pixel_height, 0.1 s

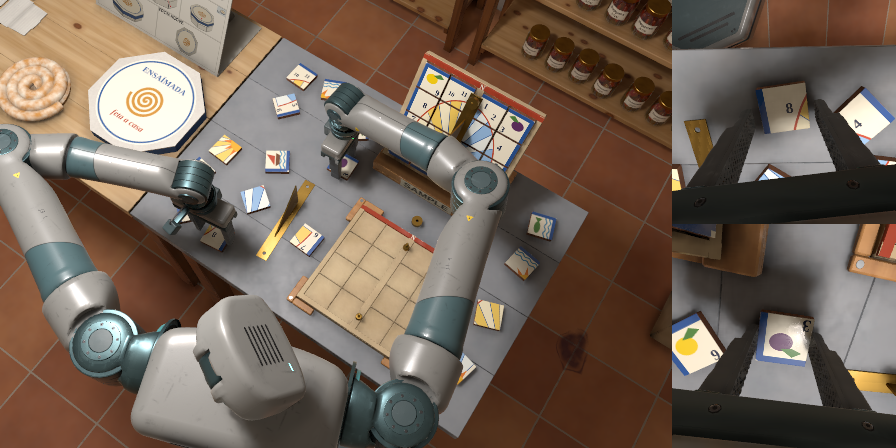R 27 1389 725, 0 100 0, -52 0 -85, 57. L -267 1369 539, 0 100 0, -89 0 45, 68. Base. Camera 1407, 1 93 38, 100 -1 0

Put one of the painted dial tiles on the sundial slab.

R343161023500500500493 L214230038 B500500500
